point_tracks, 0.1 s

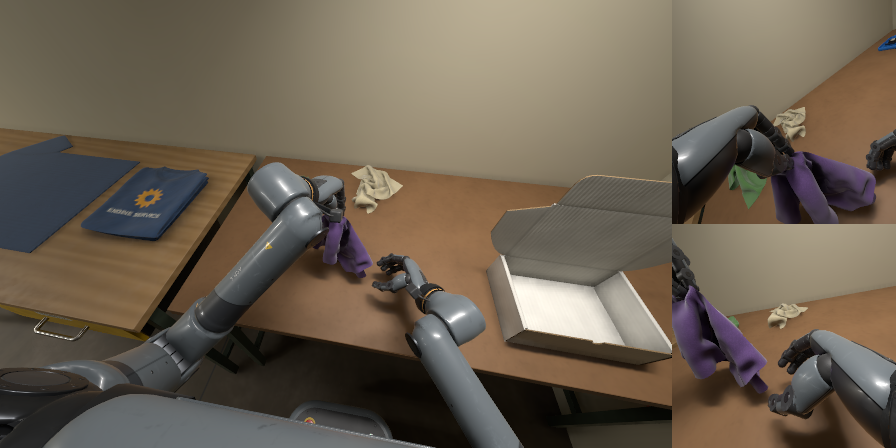R 116 131 631, -69 22 69, 38 -70 60, 42, tips 17 17 123, 26 76 124, 6 76 124, -15 76 121. L 3 -26 572, 21 54 81, -35 82 -46, 0, tips 16 -38 124, 24 -52 125, 6 -53 125, -13 -48 121. Base. Head 9 49. Camera 625, 0 -66 -75
0: (423.2, 269.6, 0.549)
1: (376.4, 283.7, 0.613)
2: (382.9, 263.9, 0.650)
3: (0.017, 0.017, 0.123)
4: (0.026, 0.076, 0.124)
5: (0.006, 0.076, 0.124)
6: (-0.015, 0.076, 0.121)
10: (323.8, 176.4, 0.475)
11: (334.8, 215.5, 0.568)
12: (337.8, 208.7, 0.577)
13: (0.016, -0.038, 0.124)
14: (0.024, -0.052, 0.125)
15: (0.006, -0.053, 0.125)
16: (-0.013, -0.048, 0.121)
base: (0.000, 0.000, 0.000)
head: (0.151, 0.852)

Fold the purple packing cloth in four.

0: (414.1, 272.8, 0.550)
1: (369.3, 282.5, 0.622)
2: (377.0, 265.9, 0.654)
3: (0.017, 0.021, 0.123)
4: (0.026, 0.074, 0.124)
5: (0.006, 0.074, 0.124)
6: (-0.016, 0.075, 0.121)
10: (323.8, 176.5, 0.475)
11: (334.8, 215.6, 0.568)
12: (337.9, 208.6, 0.577)
13: (0.020, -0.070, 0.110)
14: (0.022, -0.032, 0.116)
15: (0.006, -0.044, 0.120)
16: (-0.012, -0.048, 0.121)
